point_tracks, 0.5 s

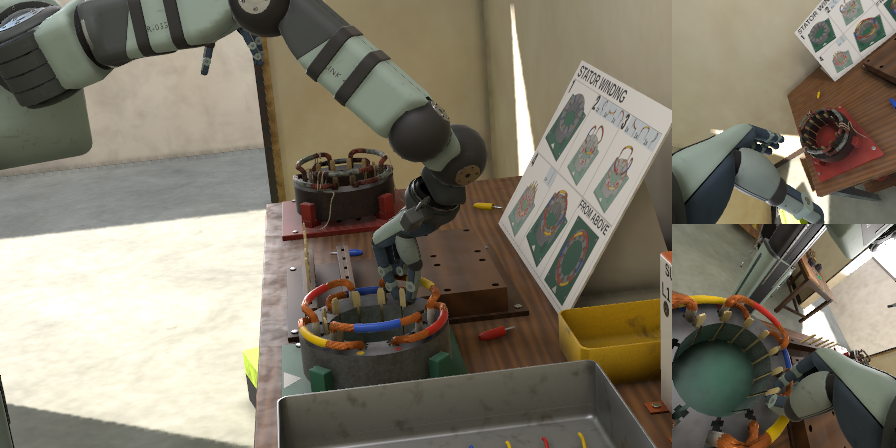R 81 83 1287, 12 95 27, -70 -11 71, 3, tips 12 26 105, 13 48 106, 5 37 61, -8 34 54. L -179 -274 1795, 11 94 31, -92 21 -32, 81, tips 13 10 103, 18 -89 104, 3 -89 105, -11 -90 102. Base. Camera 574, -10 -95 -31
0: (390.3, 196.7, 1.255)
1: (408.0, 291.7, 1.279)
2: (394.0, 288.8, 1.296)
3: (0.012, 0.026, 0.105)
4: (0.013, 0.048, 0.106)
5: (0.005, 0.037, 0.061)
6: (-0.008, 0.034, 0.054)
10: (221.2, -6.8, 1.757)
11: (203.0, 68.6, 1.779)
12: (258.9, 59.1, 1.811)
13: (0.013, 0.010, 0.103)
14: (0.018, -0.089, 0.104)
15: (0.003, -0.089, 0.105)
16: (-0.011, -0.090, 0.102)
base: (0.000, 0.000, 0.000)

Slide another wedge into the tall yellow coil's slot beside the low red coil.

0: (368.1, 148.8, 1.265)
1: (386.2, 244.9, 1.286)
2: (371.0, 241.0, 1.309)
3: (0.012, 0.024, 0.105)
4: (0.012, 0.054, 0.106)
6: (-0.008, 0.034, 0.055)
10: (221.3, -6.9, 1.757)
11: (203.1, 68.5, 1.779)
12: (258.9, 58.9, 1.811)
